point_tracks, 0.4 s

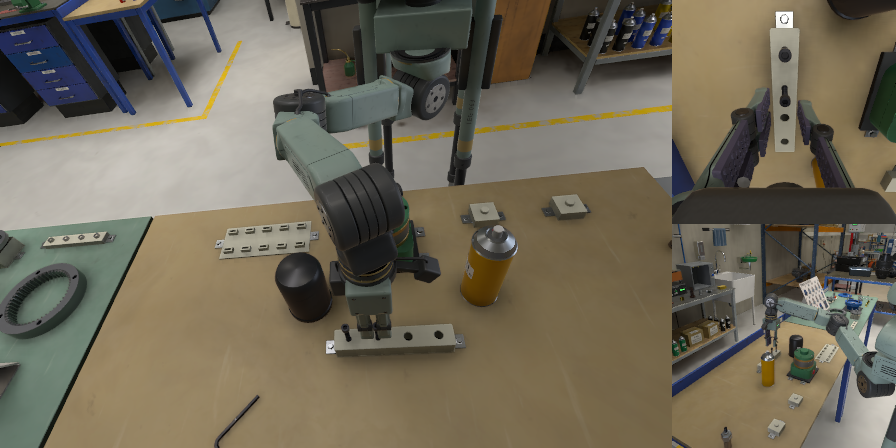R 58 141 515, 15 64 75, 2 -76 65, 28. Base. Camera 600, -15 -65 -75
0: (367.4, 274.4, 0.425)
1: (374.6, 331.9, 0.499)
2: (372.9, 301.8, 0.530)
base: (0.000, 0.000, 0.000)

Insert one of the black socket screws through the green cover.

0: (367.8, 276.1, 0.429)
1: (374.8, 333.2, 0.503)
2: (373.1, 303.4, 0.535)
